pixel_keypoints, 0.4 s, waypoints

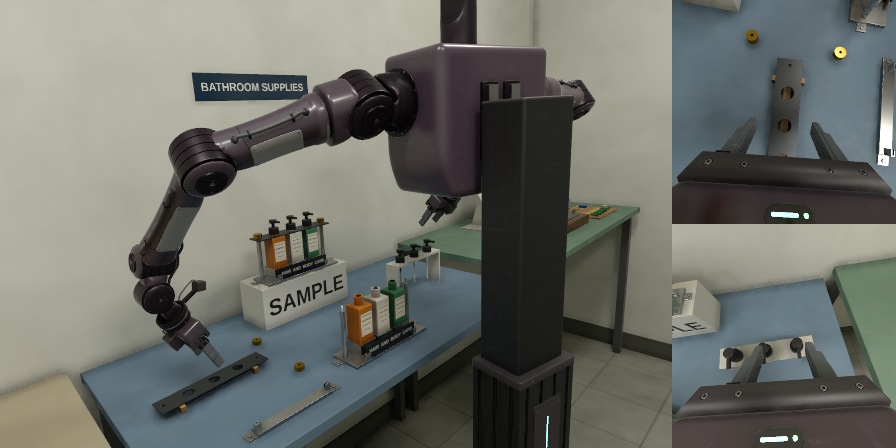R 322 -13 1511, -34 66 67, 78 -19 59, 60. L -299 305 1022, 38 76 53, 73 10 -67, 78. Base. Camera 589, -7 -97 -22

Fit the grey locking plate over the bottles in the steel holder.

R609456500 L350683515389740514367719514 B500500500
